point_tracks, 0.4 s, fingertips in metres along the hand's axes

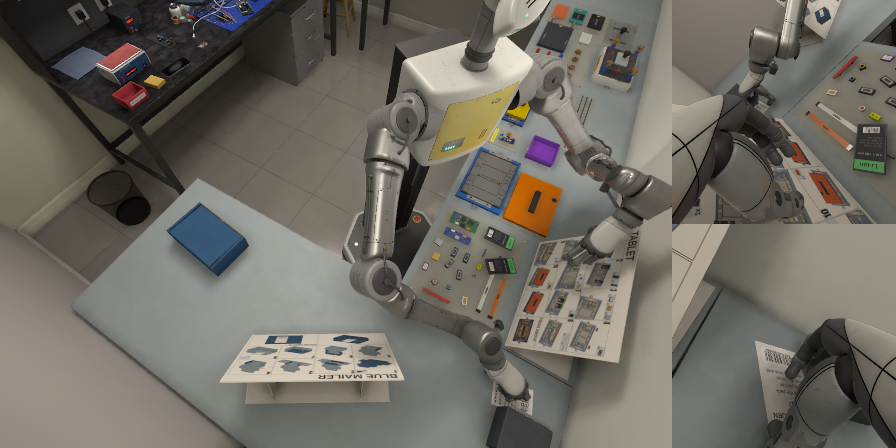R 496 476 972, 14 60 78, 66 54 -53, 31, tips 14 16 123, 17 81 123, 6 47 81, -11 43 71. L 701 84 969, 0 47 88, 69 -64 34, 38, tips 14 -24 134, 26 -77 136, 7 -77 135, -11 -43 72. Base. Camera 1092, 0 -49 -87
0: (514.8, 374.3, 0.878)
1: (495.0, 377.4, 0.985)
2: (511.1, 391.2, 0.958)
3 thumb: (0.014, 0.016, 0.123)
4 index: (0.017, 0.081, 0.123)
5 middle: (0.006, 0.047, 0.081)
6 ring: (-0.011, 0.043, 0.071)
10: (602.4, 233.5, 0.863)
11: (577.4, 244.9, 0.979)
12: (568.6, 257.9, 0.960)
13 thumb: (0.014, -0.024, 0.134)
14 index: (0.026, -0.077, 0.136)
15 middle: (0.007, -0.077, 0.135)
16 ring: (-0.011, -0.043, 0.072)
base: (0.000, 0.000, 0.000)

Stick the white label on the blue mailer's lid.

0: (515.8, 375.7, 0.877)
1: (498.6, 381.0, 0.980)
2: (509.9, 390.7, 0.961)
3 thumb: (0.018, 0.039, 0.119)
6 ring: (-0.011, 0.043, 0.072)
10: (602.6, 234.2, 0.863)
11: (577.6, 245.4, 0.979)
12: (568.7, 258.5, 0.959)
13 thumb: (0.014, -0.023, 0.134)
14 index: (0.026, -0.078, 0.136)
